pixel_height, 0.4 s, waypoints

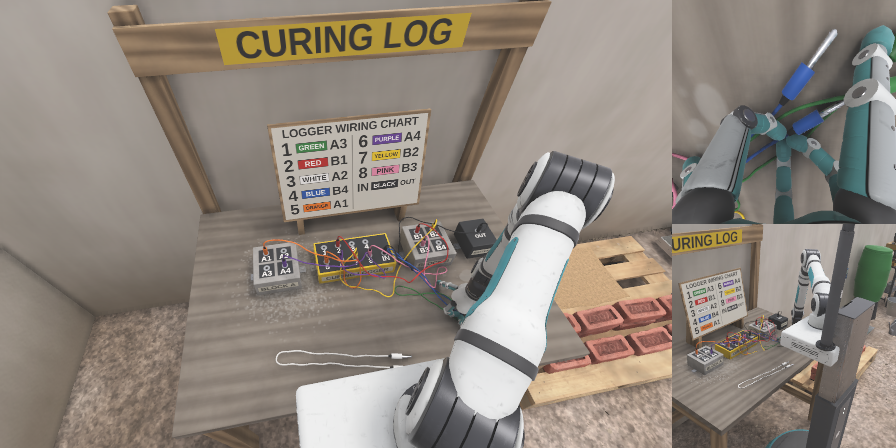R 399 976 440, -1 100 0, -75 -1 -66, 4, tips 0 -9 134, 109 -35 133, 7 8 134, -7 8 134, -112 -37 129. Base. Camera 976, 0 76 65, 100 0 0

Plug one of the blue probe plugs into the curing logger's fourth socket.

R458314000500500500496t500504498i503499496m498498497r503496498l500500500 B500500500
